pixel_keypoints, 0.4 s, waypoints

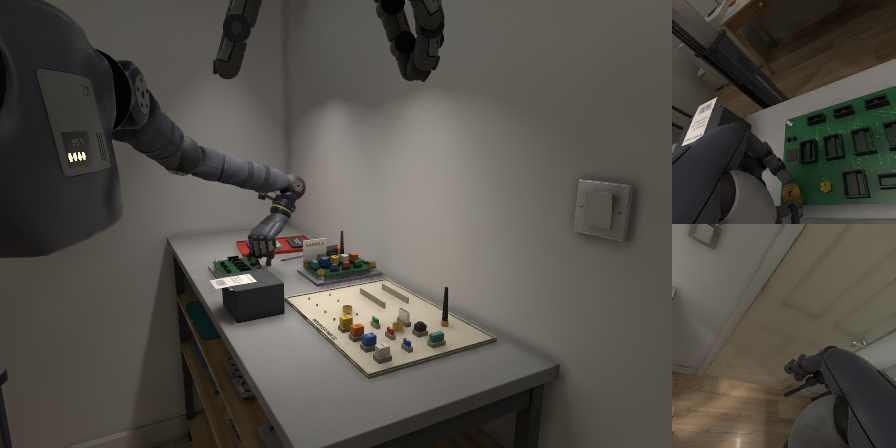R -9 -104 289, 0 98 22, 100 -2 6, 96, tips 15 -12 123, 21 106 124, 4 106 125, -13 107 122, -28 104 102. L -196 105 1228, 0 98 21, 63 -17 76, 9, tips 14 -29 124, 16 -62 125, 7 -45 62, -10 -43 56, -22 -42 51. Base. Camera 414, 0 -98 -21

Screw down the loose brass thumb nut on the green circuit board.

R482068499 L425490498428552504426559492t500503500i500495500m500502506r500501504l500502504 B500500500
